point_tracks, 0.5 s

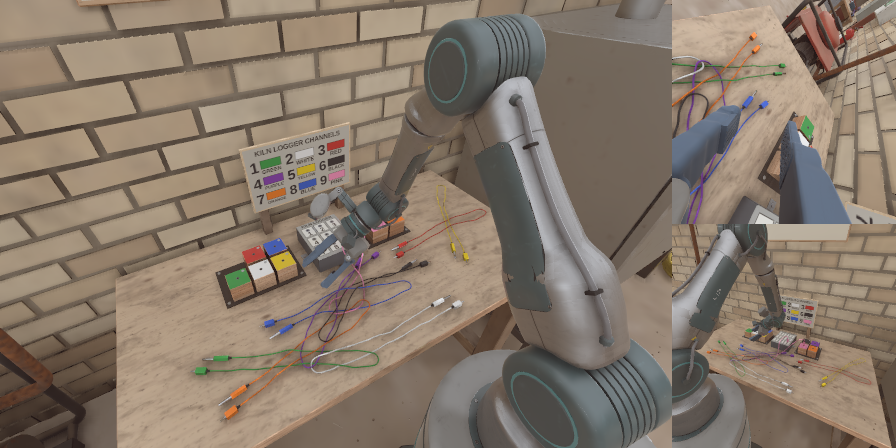R -66 100 794, -75 62 23, -62 -78 9, 54. Base. Camera 760, -3 -77 -64
0: (344.6, 233.6, 0.767)
1: (317.6, 274.7, 0.791)
2: (299.6, 251.5, 0.798)
base: (0.000, 0.000, 0.000)

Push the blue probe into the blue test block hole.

0: (337.7, 251.4, 0.748)
1: (305.2, 292.4, 0.756)
2: (295.3, 267.6, 0.798)
